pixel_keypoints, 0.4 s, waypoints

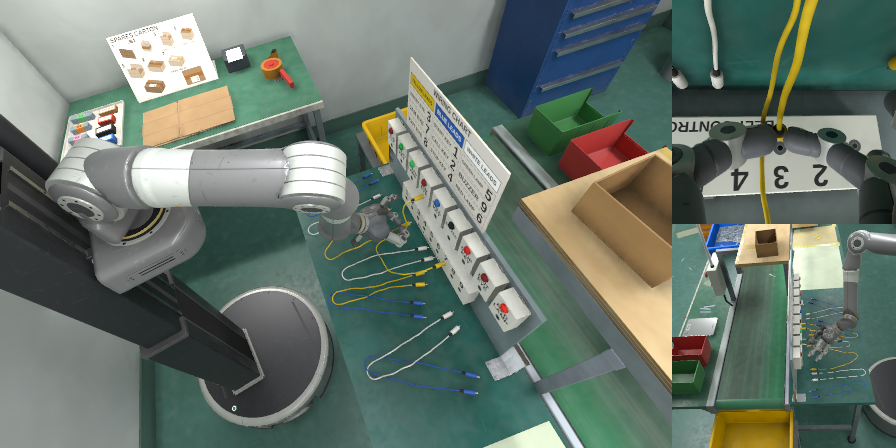R 211 3 1111, 77 3 64, -37 -79 48, 4, tips 0 -18 160, 30 91 178, 0 10 162, -30 92 178. Base. Camera 1781, -13 -54 -83

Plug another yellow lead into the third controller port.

R544492494570497495568492491t500512493i500503499m500483490r500502498 B500500500
